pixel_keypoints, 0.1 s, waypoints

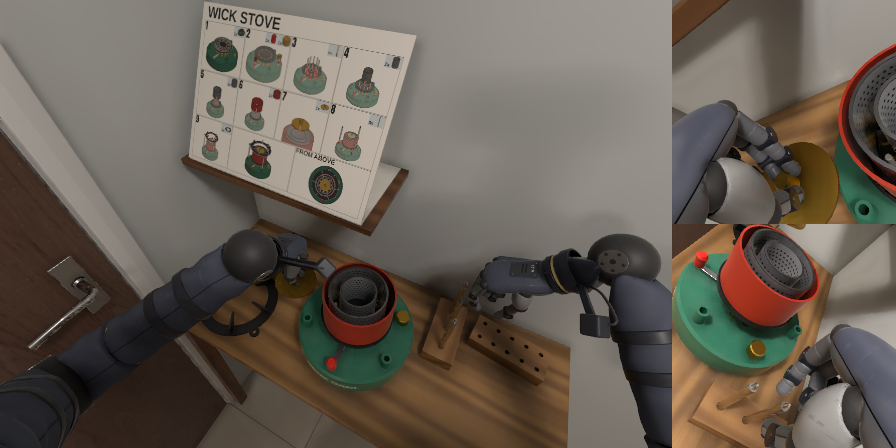R 280 158 592, 0 70 72, -88 -35 33, 12, tips 15 27 124, 15 66 125, 6 44 74, -10 40 66, -21 39 60. L -80 105 652, 1 69 73, -21 71 -67, 8, tips 15 -36 124, 21 -57 125, 4 -60 125, -12 -52 121, -27 -55 110. Base. Camera 771, 0 -69 -72

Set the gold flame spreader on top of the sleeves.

R676568501657630502642620499t500500500i501501500m500499501r500500500l500500500 L484523459484588469487575461t503481493i499512496m501506498r500500500l500500500 B500500499
